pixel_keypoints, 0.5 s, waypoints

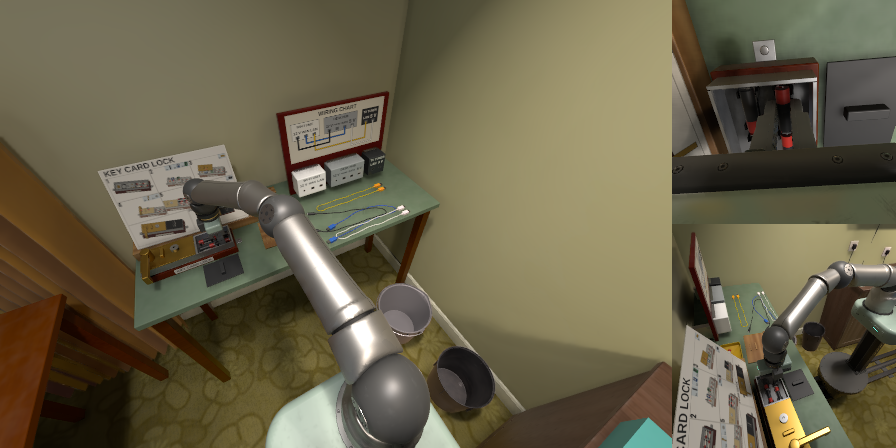R -412 57 919, 0 69 72, 46 64 -61, 12. Camera 1531, 0 -70 -72

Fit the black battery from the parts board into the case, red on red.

R374487499384516504387529494
